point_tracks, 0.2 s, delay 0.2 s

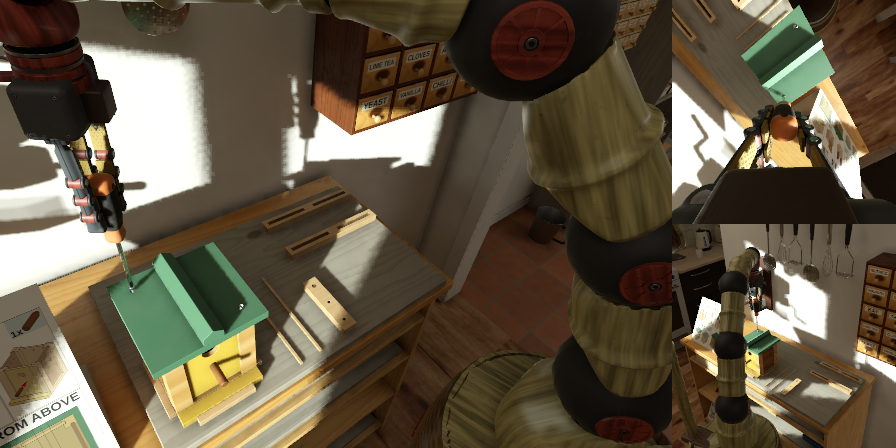R -297 -21 545, -9 74 66, 10 67 -74, 30. Base. Camera 739, 10 -73 -67
0: (68.6, 120.5, 0.465)
1: (104.4, 194.0, 0.563)
2: (92.3, 219.7, 0.526)
base: (0.000, 0.000, 0.000)

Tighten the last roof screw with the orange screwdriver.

0: (68.4, 116.6, 0.463)
1: (100.3, 198.2, 0.550)
2: (95.4, 208.4, 0.535)
